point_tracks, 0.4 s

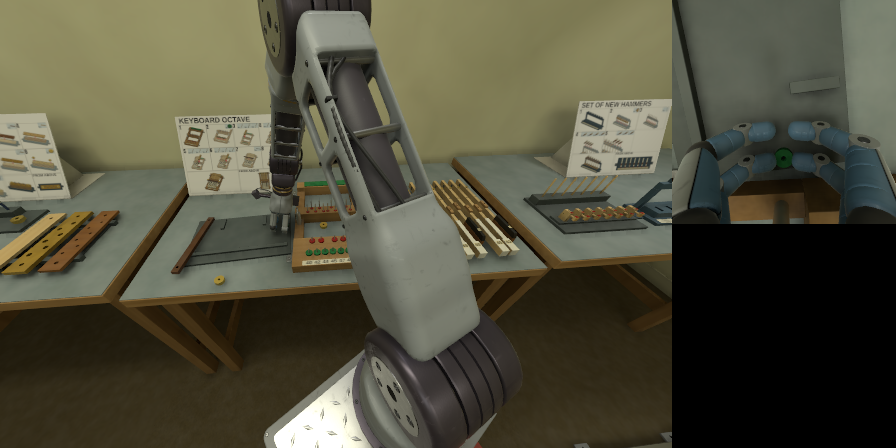R -193 8 780, -20 73 65, -5 -67 74, 12, tips 18 -15 130, 18 12 129, -18 16 129, -18 -16 130. Base. Head -35 43. Camera 542, 0 -74 -68
0: (281.1, 197.6, 0.702)
1: (278.9, 228.5, 0.768)
2: (280.1, 222.3, 0.791)
3: (0.018, -0.015, 0.130)
4: (0.018, 0.012, 0.129)
5: (-0.018, 0.016, 0.129)
6: (-0.018, -0.016, 0.130)
base: (0.000, 0.000, 0.000)
head: (-0.614, 0.742)

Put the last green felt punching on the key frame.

0: (281.0, 197.1, 0.700)
1: (278.9, 227.6, 0.768)
2: (279.9, 222.3, 0.788)
3: (0.018, -0.013, 0.129)
4: (0.018, 0.010, 0.128)
5: (-0.018, 0.010, 0.128)
6: (-0.018, -0.011, 0.128)
